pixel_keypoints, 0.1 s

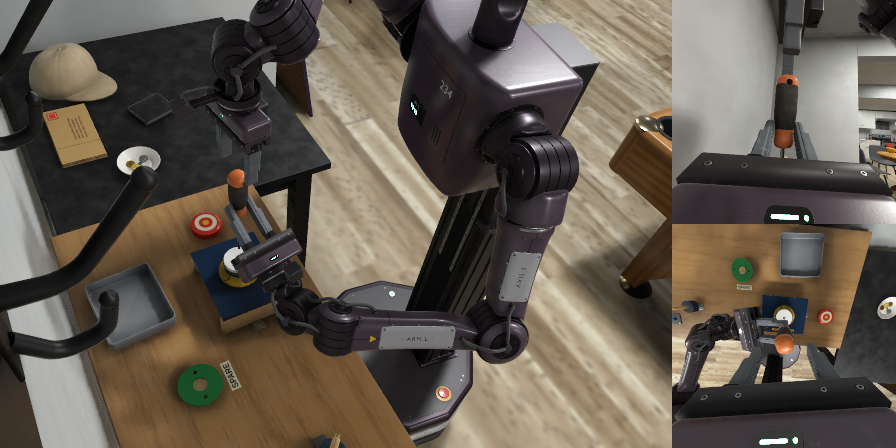R -158 -98 959, -12 64 75, -63 -64 45, 64. L -168 -29 1036, -50 -87 2, 77 -43 48, 28. Base. Camera 1047, 12 -64 -76

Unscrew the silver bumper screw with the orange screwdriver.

R402325505414433507390393502 L437563500409471493399478506 B500500500
